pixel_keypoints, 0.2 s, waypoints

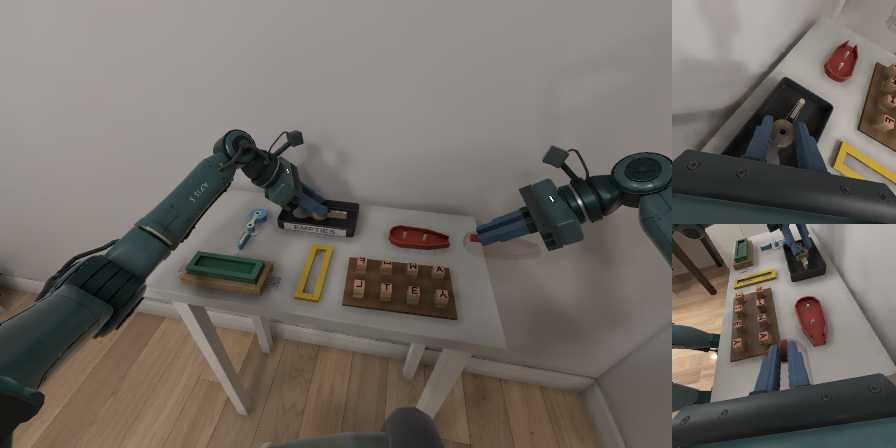R 260 18 522, -77 37 51, 18 -64 75, 11. L -37 -42 661, 70 44 56, 20 63 -75, 30. Base. Head 12 41. Camera 441, 0 -76 -65

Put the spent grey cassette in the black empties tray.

R728473500648520508647509492 L439434508485491496480462518 B500500500
